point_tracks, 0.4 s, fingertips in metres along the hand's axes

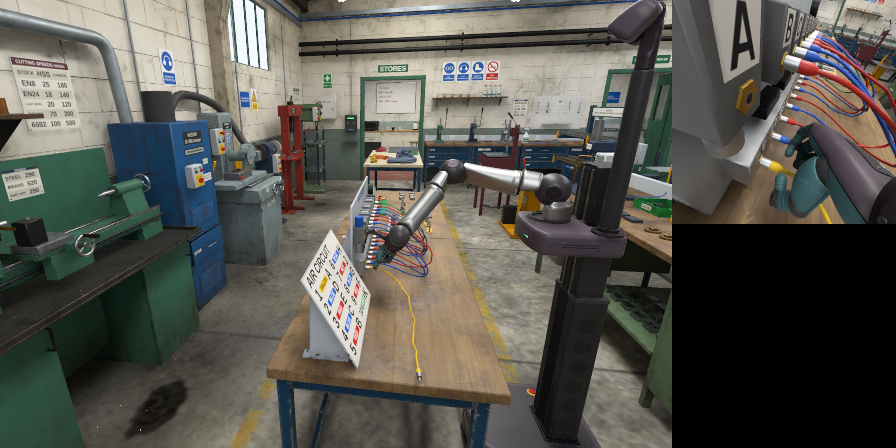R 158 175 1506, -40 84 36, 20 -31 93, 15, tips 17 26 107, 17 68 107, 6 43 72, -10 41 61, -22 40 56. Base. Camera 709, -2 -95 -31
0: (386.2, 241.4, 1.463)
1: (372.8, 267.1, 1.490)
2: (373.6, 263.6, 1.522)
3 thumb: (0.017, 0.026, 0.107)
4 index: (0.017, 0.068, 0.107)
5 middle: (0.006, 0.043, 0.072)
6 ring: (-0.010, 0.041, 0.061)
7 little: (-0.022, 0.040, 0.056)
base: (0.000, 0.000, 0.000)

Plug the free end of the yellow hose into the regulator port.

0: (399.4, 239.7, 1.413)
1: (386.2, 267.3, 1.433)
2: (385.5, 263.7, 1.465)
5 middle: (0.006, 0.043, 0.074)
6 ring: (-0.010, 0.041, 0.064)
7 little: (-0.022, 0.040, 0.058)
